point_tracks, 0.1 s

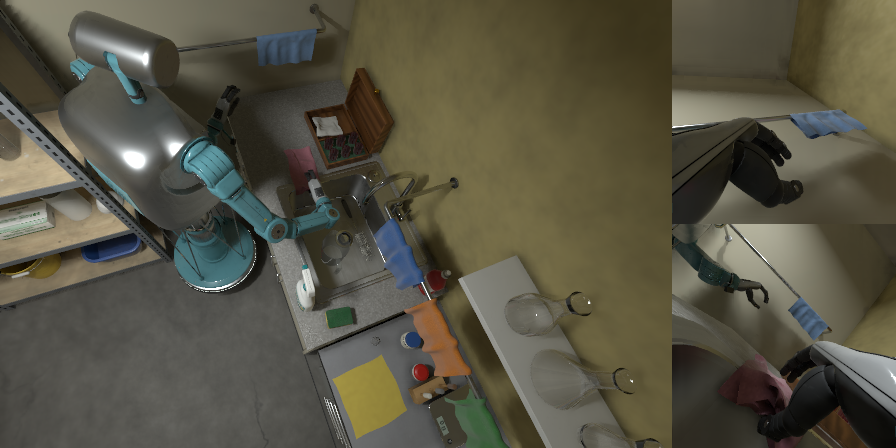R -120 -181 1460, -34 -34 88, -13 -90 -40, 64, tips 15 8 125, 21 88 126, 4 87 125. L -410 -533 1365, 41 -75 51, -20 48 86, 33, tips 15 -23 124, 21 -71 125, 4 -71 125. Base. Camera 1278, 15 -39 -91
0: (315.8, 188.9, 1.355)
1: (309.5, 191.1, 1.477)
2: (306.3, 172.8, 1.443)
3: (0.015, 0.008, 0.125)
4: (0.021, 0.088, 0.126)
5: (0.004, 0.087, 0.125)
10: (218.7, 111.1, 1.303)
11: (236.3, 99.4, 1.387)
12: (235.5, 89.0, 1.342)
13: (0.015, -0.023, 0.124)
14: (0.021, -0.071, 0.125)
15: (0.004, -0.071, 0.125)
base: (0.000, 0.000, 0.000)

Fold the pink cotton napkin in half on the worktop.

0: (316.1, 188.9, 1.352)
1: (309.7, 190.4, 1.472)
2: (306.8, 173.6, 1.441)
3: (0.015, 0.012, 0.125)
4: (0.021, 0.083, 0.126)
5: (0.004, 0.082, 0.125)
13: (0.015, -0.024, 0.124)
